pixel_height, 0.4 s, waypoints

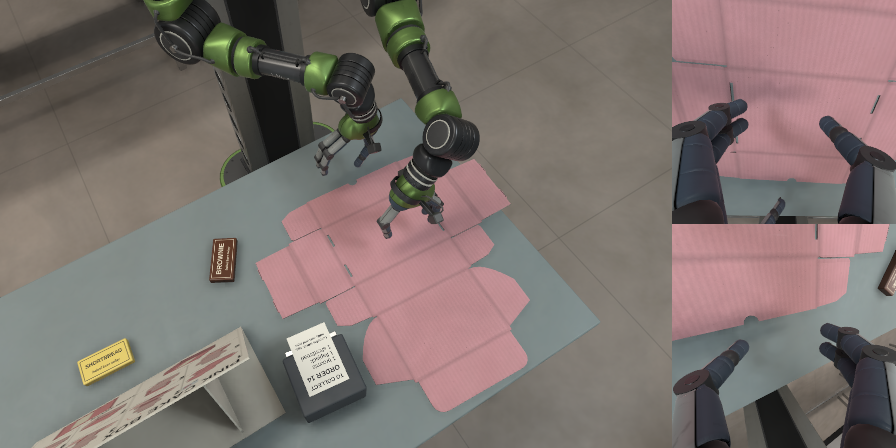R -30 935 669, -37 90 -22, -81 -43 -41, 79, tips 0 -49 146, 12 48 147, -12 48 147. L 109 934 515, 2 100 -4, -89 0 -45, 80, tips 0 49 145, 12 -48 147, -12 -48 147. Base. Camera 1004, -4 87 48, 100 4 0

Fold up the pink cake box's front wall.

R341167053499500508501t500500500i500500500m500500500 L407235015505499503501t500500500i500500500m500500500 B500501500
